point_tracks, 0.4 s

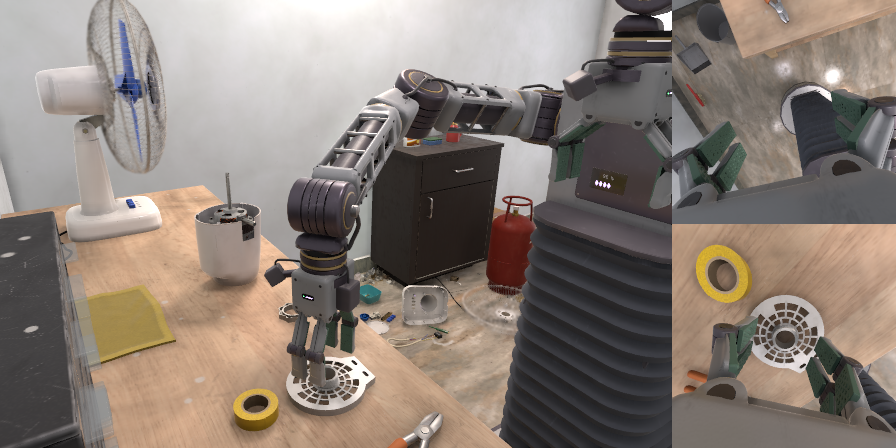R -17 193 697, 0 93 36, 49 -31 81, 75. L 332 -41 573, 0 93 36, -51 -31 80, 112. Camera 490, 0 -93 -36
0: (322.9, 281.9, 0.654)
1: (306.1, 372.7, 0.658)
2: (339.3, 338.0, 0.735)
10: (631.3, 86.7, 0.530)
11: (560.5, 176.8, 0.626)
12: (667.9, 204.4, 0.520)

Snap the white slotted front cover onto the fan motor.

0: (321.6, 281.2, 0.655)
1: (304.8, 371.8, 0.659)
2: (338.2, 337.3, 0.736)
10: (631.5, 86.8, 0.530)
11: (560.7, 177.0, 0.626)
12: (668.1, 204.6, 0.520)
